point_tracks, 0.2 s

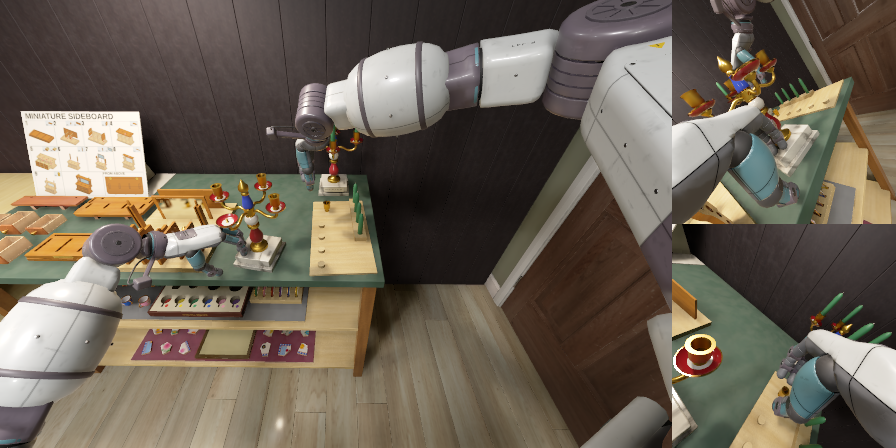R -82 -132 755, 1 78 63, -18 -62 77, 31, tips 21 32 153, 34 84 154, 9 83 154. L -295 100 694, 26 56 79, -68 68 -26, 61, tips 22 -17 153, 30 -99 154, 6 -99 155. Base. Head -24 40. Camera 560, 0 -77 -63
0: (304.6, 139.8, 0.679)
1: (308.7, 183.4, 0.735)
2: (307.1, 175.1, 0.774)
3: (0.021, 0.032, 0.153)
4: (0.034, 0.084, 0.154)
5: (0.009, 0.083, 0.154)
10: (198.7, 237.0, 0.599)
11: (216.6, 269.9, 0.683)
12: (239.9, 248.8, 0.704)
13: (0.022, -0.017, 0.153)
14: (0.030, -0.099, 0.154)
15: (0.006, -0.099, 0.155)
base: (0.000, 0.000, 0.000)
head: (-0.422, 0.690)

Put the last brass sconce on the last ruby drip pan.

0: (312.0, 147.7, 0.729)
1: (316.4, 187.7, 0.786)
2: (311.9, 180.1, 0.823)
3: (0.021, 0.032, 0.154)
4: (0.033, 0.085, 0.154)
5: (0.009, 0.084, 0.154)
10: (202.6, 240.3, 0.612)
11: (218.7, 273.3, 0.693)
12: (241.1, 253.9, 0.716)
15: (0.006, -0.090, 0.155)
